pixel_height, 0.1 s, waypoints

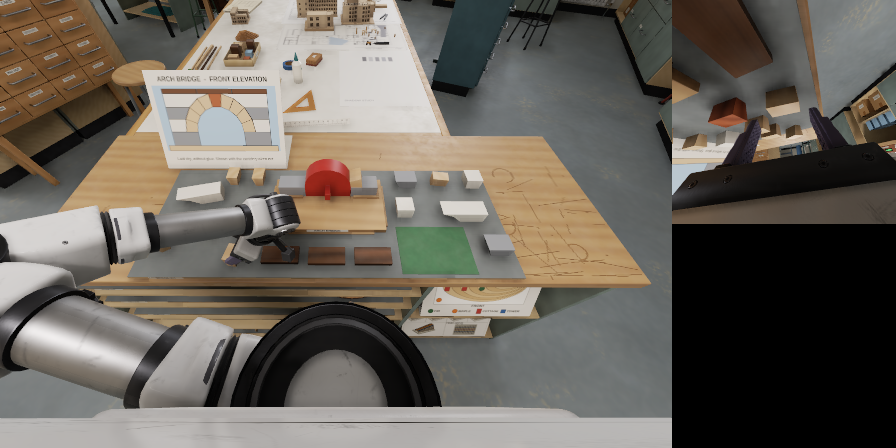R -248 555 319, -63 76 13, -19 0 -98, 68. Base. Head 0 55. Camera 632, 0 82 57, 100 0 0

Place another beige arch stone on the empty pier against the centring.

R236246077 B500500500
